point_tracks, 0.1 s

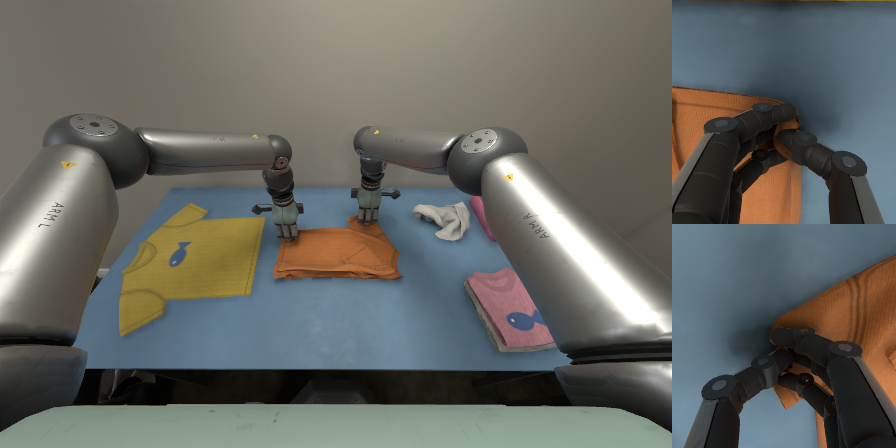R 105 -18 793, 0 68 73, 0 73 -68, 0, tips 0 -3 141, 23 -2 141, 0 13 146, -23 -2 141. L -151 33 749, 0 68 73, 0 -73 68, 0, tips 0 3 141, 23 1 141, 0 -13 145, -23 0 141. Base. Head 0 49. Camera 603, 0 -66 -75
0: (368.4, 191.3, 0.705)
1: (364.4, 215.9, 0.800)
2: (364.9, 219.9, 0.786)
3: (0.000, -0.003, 0.141)
4: (0.023, -0.002, 0.141)
5: (0.000, 0.013, 0.146)
6: (-0.023, -0.002, 0.141)
10: (284.1, 206.4, 0.662)
11: (290.3, 230.6, 0.756)
12: (289.5, 235.1, 0.743)
13: (0.000, 0.003, 0.141)
14: (0.023, 0.001, 0.141)
15: (0.000, -0.013, 0.145)
16: (-0.023, 0.000, 0.141)
base: (0.000, 0.000, 0.000)
head: (0.002, 0.849)

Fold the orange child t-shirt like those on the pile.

0: (368.3, 192.1, 0.707)
1: (364.3, 216.6, 0.802)
2: (364.8, 220.7, 0.788)
3: (0.000, 0.015, 0.130)
4: (0.023, -0.004, 0.141)
5: (0.000, -0.004, 0.140)
6: (-0.023, -0.005, 0.141)
10: (284.2, 207.3, 0.664)
11: (290.4, 231.3, 0.758)
12: (289.6, 235.8, 0.744)
13: (0.000, -0.014, 0.130)
14: (0.023, 0.002, 0.140)
15: (0.000, 0.002, 0.140)
16: (-0.023, 0.002, 0.141)
head: (0.005, 0.850)
